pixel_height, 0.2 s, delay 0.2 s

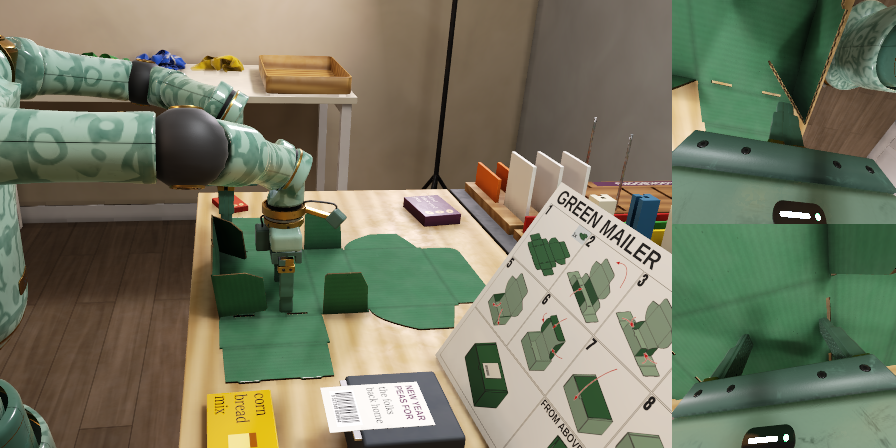R -64 527 967, 0 100 0, 16 0 -99, 94. L -181 476 1124, 1 100 -7, -99 0 -16, 0. Base. Camera 542, 2 39 92, 100 -4 0

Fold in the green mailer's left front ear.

R282296000500500500501 L219235054499500499500
